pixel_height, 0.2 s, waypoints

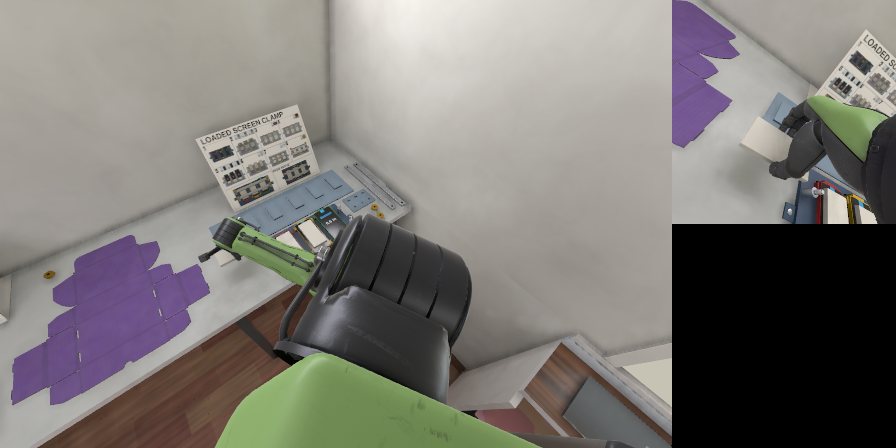R -334 709 433, 0 100 -1, -58 1 82, 50, tips 15 14 124, 24 79 125, 6 79 125, -10 42 56. Base. Head -68 53. Camera 796, 0 79 61, 100 0 0

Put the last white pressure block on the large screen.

R241242109497519500485t501512499i499495500m500494499r500500500 B500500500 E501500
